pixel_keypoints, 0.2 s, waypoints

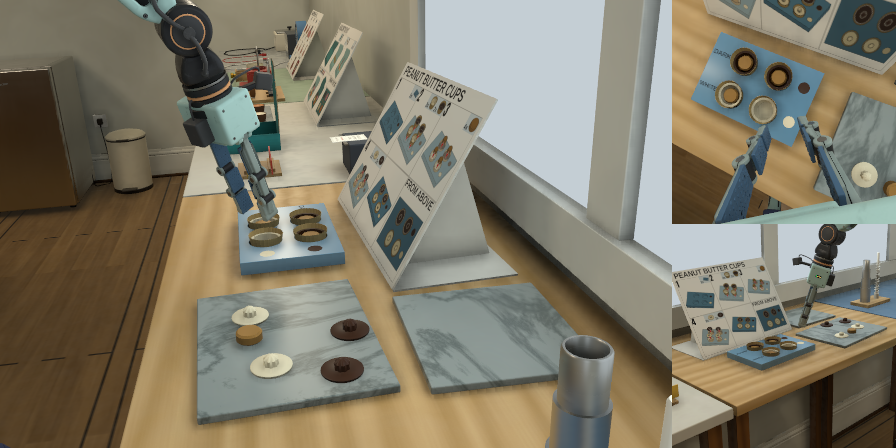R -125 -34 1016, 26 79 55, 74 21 -65, 45. Camera 436, -5 -93 -36

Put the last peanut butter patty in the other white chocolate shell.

R387378450401478454431491453
